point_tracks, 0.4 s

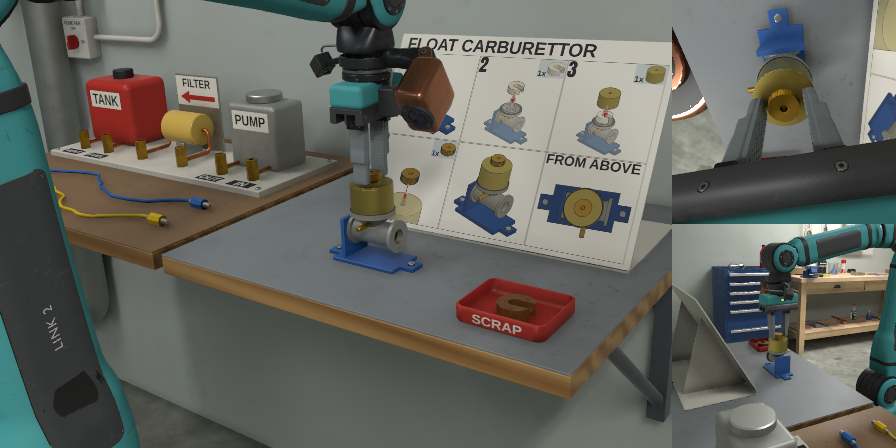R 46 -70 1072, 5 94 34, 55 -31 78, 34. Camera 1231, -6 -94 -34
0: (366.5, 78.1, 1.031)
1: (358.9, 175.1, 1.051)
2: (380.2, 164.3, 1.093)

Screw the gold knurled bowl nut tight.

0: (366.0, 78.3, 1.031)
1: (379.4, 174.6, 1.048)
2: (360.2, 164.9, 1.095)
